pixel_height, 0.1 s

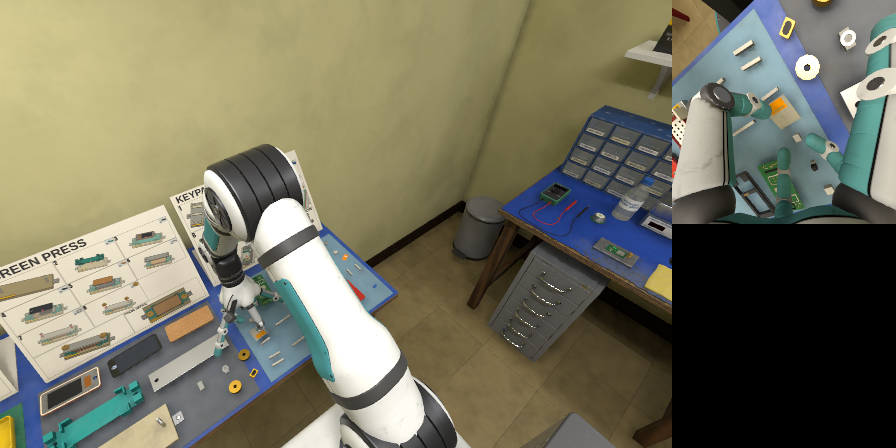R -223 806 467, 20 96 -22, -63 29 72, 55, tips 0 -36 137, 112 -36 129, 21 29 137, -21 28 136, -110 -35 132. Base. Camera 849, 0 69 73, 100 0 0

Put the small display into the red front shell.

R254324030500500500499t500500500i500500500m500500500r500500500l496499496 B500500500
